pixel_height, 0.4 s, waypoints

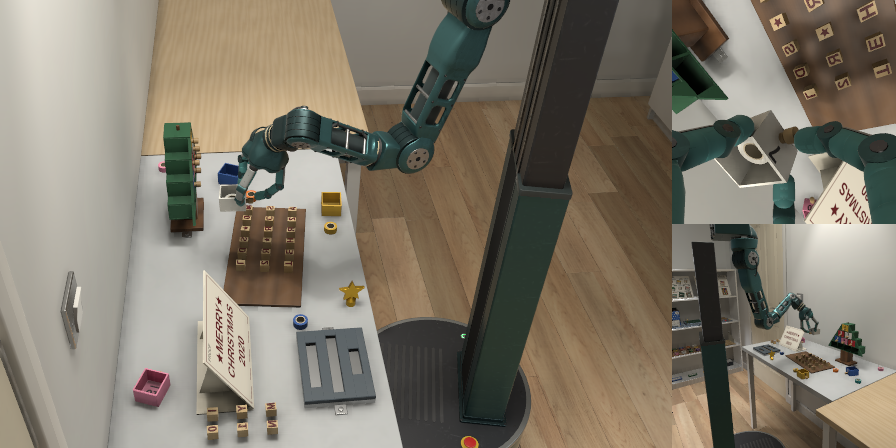R -146 1022 1305, -33 94 -2, 53 17 -83, 42, tips 0 -35 152, 16 9 148, -30 18 152. Base. Camera 1228, 3 64 76, 100 -4 0

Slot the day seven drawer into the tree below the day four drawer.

R239199119500498503485t500511496i501500500m515491495 B500500500
